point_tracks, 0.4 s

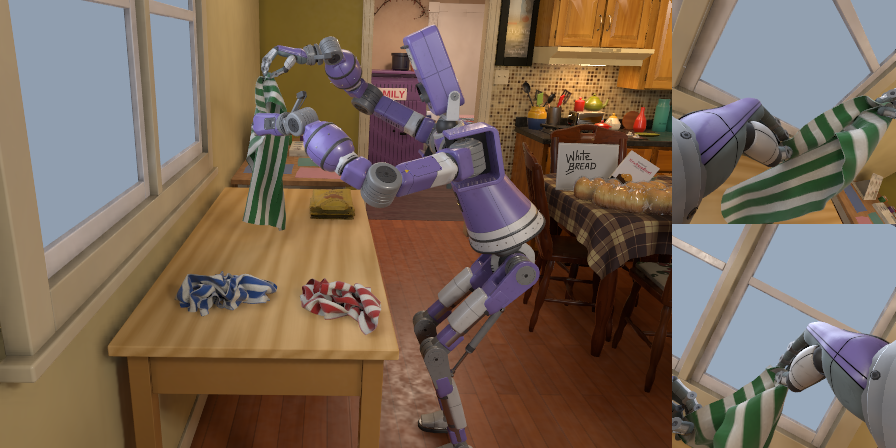R -215 -479 1777, -64 77 0, -74 -62 -27, 0, tips 15 41 123, 21 55 125, 4 56 125, -13 50 122. L -216 -309 1730, -10 -3 99, 99 2 10, 0, tips 16 -43 123, 21 -56 125, 5 -54 124, -12 -51 122. Base. Camera 1450, 2 -95 -30
0: (291.8, 44.5, 1.777)
1: (270.2, 75.5, 1.780)
2: (265.3, 71.2, 1.775)
3: (0.015, 0.041, 0.123)
4: (0.021, 0.055, 0.125)
5: (0.004, 0.056, 0.125)
6: (-0.013, 0.050, 0.122)
10: (264.6, 117.8, 1.610)
11: (269.0, 124.0, 1.731)
12: (262.5, 123.7, 1.729)
13: (0.016, -0.043, 0.123)
14: (0.021, -0.056, 0.125)
15: (0.005, -0.054, 0.124)
16: (-0.012, -0.051, 0.122)
base: (0.000, 0.000, 0.000)

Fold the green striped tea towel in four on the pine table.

0: (296.1, 48.5, 1.795)
1: (277.2, 80.4, 1.790)
2: (272.1, 76.6, 1.787)
3: (0.017, 0.054, 0.118)
4: (0.020, 0.046, 0.121)
5: (0.005, 0.052, 0.123)
10: (273.0, 99.1, 1.578)
11: (273.7, 117.1, 1.694)
12: (267.1, 116.5, 1.691)
13: (0.017, -0.054, 0.118)
14: (0.021, -0.048, 0.122)
15: (0.005, -0.051, 0.123)
16: (-0.012, -0.052, 0.122)
